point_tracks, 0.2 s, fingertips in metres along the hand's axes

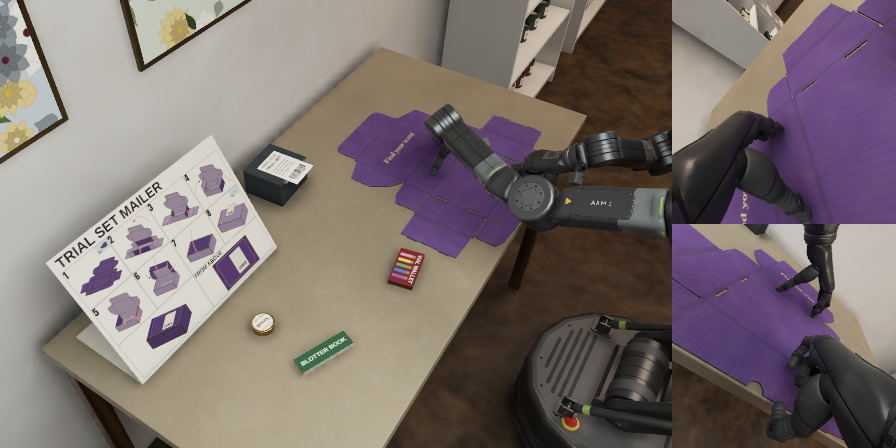R 481 -87 1580, -12 63 77, -83 -49 27, 29, tips 15 16 107, 16 77 108, 6 43 74, -10 40 66, -21 39 60. L 274 -174 1646, -14 61 78, -40 68 -61, 96, tips 14 13 123, 21 -106 124, 4 -106 125, -13 -107 122, -28 -104 102. Base. Camera 1089, 0 -69 -73
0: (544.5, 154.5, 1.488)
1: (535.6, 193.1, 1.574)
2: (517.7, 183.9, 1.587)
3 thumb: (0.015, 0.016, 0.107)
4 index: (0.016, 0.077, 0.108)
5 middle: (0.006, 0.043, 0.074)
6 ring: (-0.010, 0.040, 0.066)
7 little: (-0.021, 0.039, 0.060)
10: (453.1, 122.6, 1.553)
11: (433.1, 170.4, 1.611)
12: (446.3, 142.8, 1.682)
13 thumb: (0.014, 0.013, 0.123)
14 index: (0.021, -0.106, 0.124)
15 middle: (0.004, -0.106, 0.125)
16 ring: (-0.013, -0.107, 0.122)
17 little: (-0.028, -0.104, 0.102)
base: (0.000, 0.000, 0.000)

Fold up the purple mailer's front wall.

0: (543.5, 152.6, 1.487)
1: (534.3, 191.2, 1.573)
2: (516.9, 182.1, 1.586)
3 thumb: (0.016, 0.017, 0.107)
10: (452.3, 126.6, 1.560)
11: (433.2, 173.4, 1.620)
12: (445.6, 147.7, 1.687)
13 thumb: (0.017, 0.006, 0.125)
14 index: (0.021, -0.107, 0.124)
15 middle: (0.004, -0.109, 0.126)
